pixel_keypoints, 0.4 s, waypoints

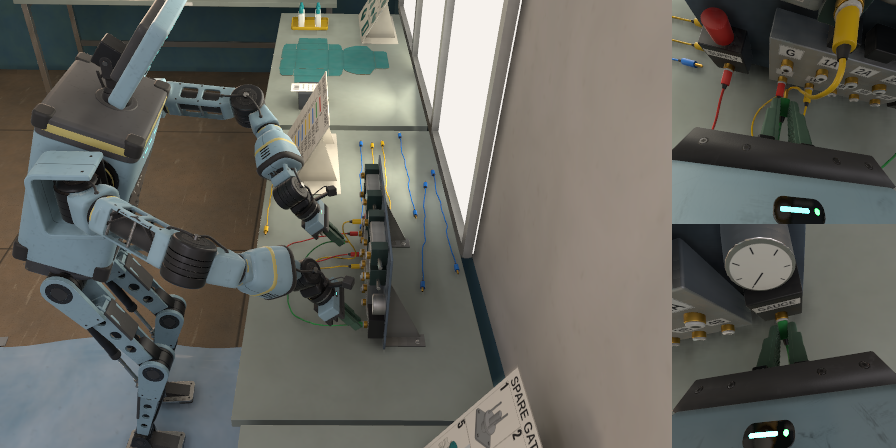R 49 249 1590, 63 62 47, 0 61 -79, 12. L 9 43 1775, 64 61 48, 1 61 -79, 12. Base. Camera 1218, 1 -80 -61

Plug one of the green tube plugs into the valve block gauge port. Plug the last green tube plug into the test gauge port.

R488606500518641497518649503 L476484501502526503502519498 B501500501
